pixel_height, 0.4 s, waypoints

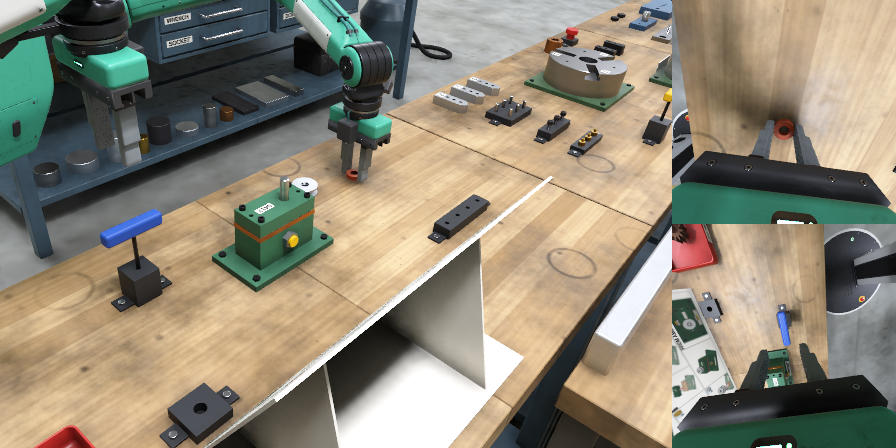R -232 343 610, 2 100 2, -75 0 66, 45. L 77 562 963, 0 100 0, 75 0 -66, 29. Camera 580, 4 58 81, 100 -7 0

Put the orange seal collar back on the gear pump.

R116145237500500500500 L352147074500500500471
